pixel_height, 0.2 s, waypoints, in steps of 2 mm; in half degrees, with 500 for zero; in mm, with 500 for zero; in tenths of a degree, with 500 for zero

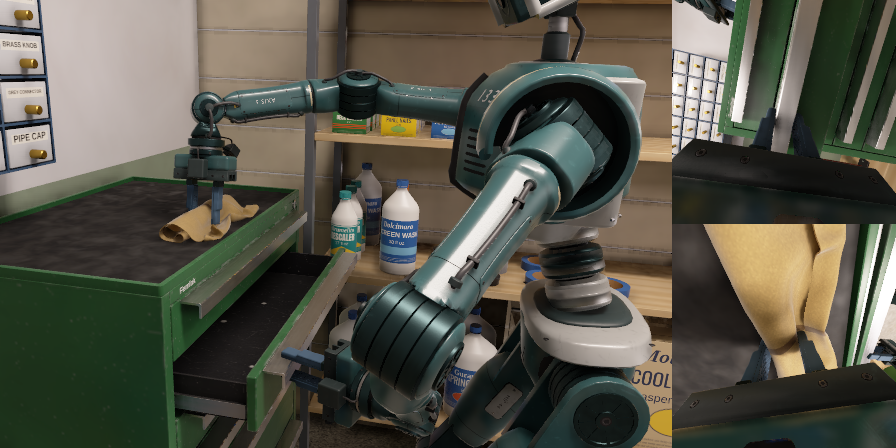R -247 291 1077, -2 99 -17, 98 -2 -21, 37. L -55 443 791, -86 0 52, 0 100 0, 24. Base. Camera 1265, 1 26 96, 100 -3 0

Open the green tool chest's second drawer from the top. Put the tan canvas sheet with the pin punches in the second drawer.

R203220484501500501490 L320367412500500500476 B500500500
